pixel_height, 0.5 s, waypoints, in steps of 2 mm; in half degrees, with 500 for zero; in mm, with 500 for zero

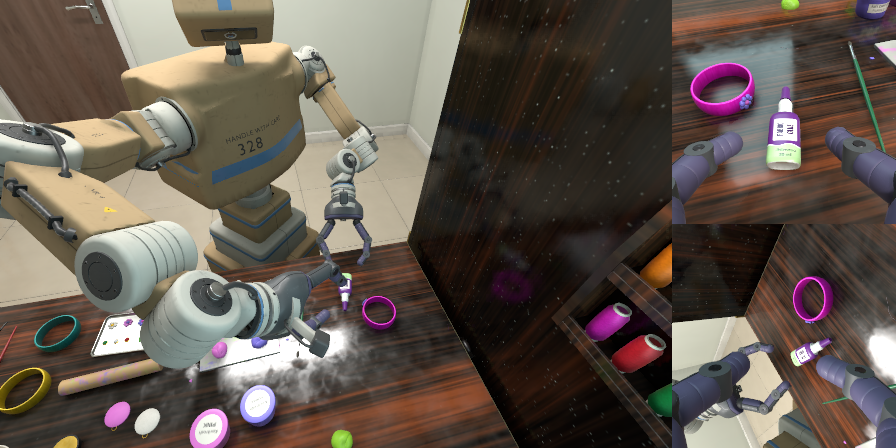R -2 415 271, 54 66 52, -43 75 -51, 44, tips 0 -31 146, 0 30 147. L 28 541 457, 2 51 -86, -100 1 -2, 55, tips 0 36 146, 0 -36 146. Camera 1349, 1 68 73, 100 -1 0

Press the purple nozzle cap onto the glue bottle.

R330298467t500500500i500500500 L344253409500500500501t500501500i500500500
